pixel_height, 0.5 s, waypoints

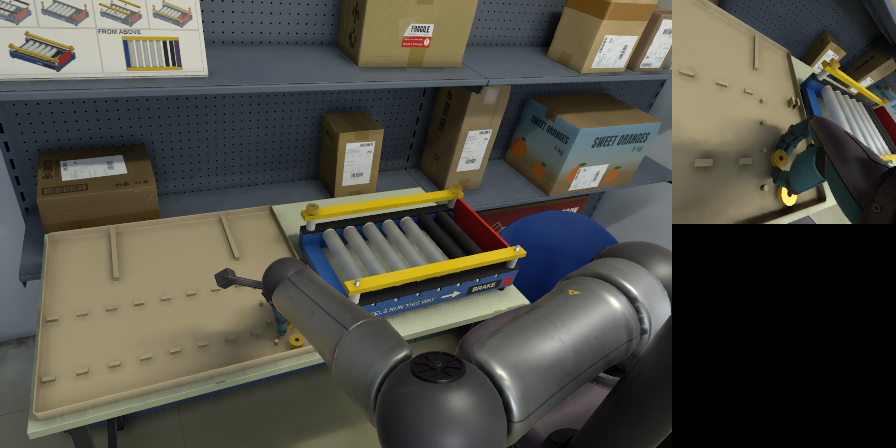R -9 688 610, 0 100 0, 12 0 99, 25, tips 15 26 124, 24 66 126, 7 66 125, -10 40 66, -22 39 60. Base. Camera 710, 8 59 80, 99 -13 0

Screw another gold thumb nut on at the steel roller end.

R284317030500500500482t501509498i499493499m499495499r500501498l501500498 B500500500
